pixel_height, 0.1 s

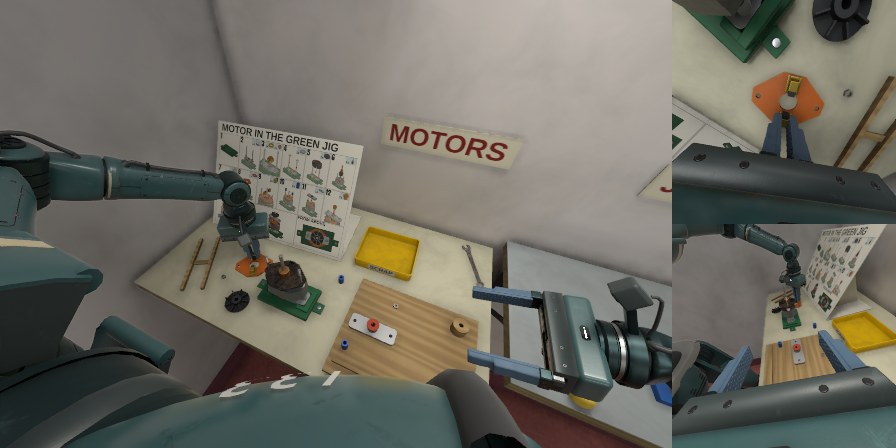R 204 355 166, -87 31 39, 41 0 91, 92. L -219 531 441, 0 100 -1, -99 0 -11, 9. Base. Head 24 44. Camera 555, 0 69 72, 100 0 0

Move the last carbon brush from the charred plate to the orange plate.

R478321199 L253252024500500500491 B500500500 E500500
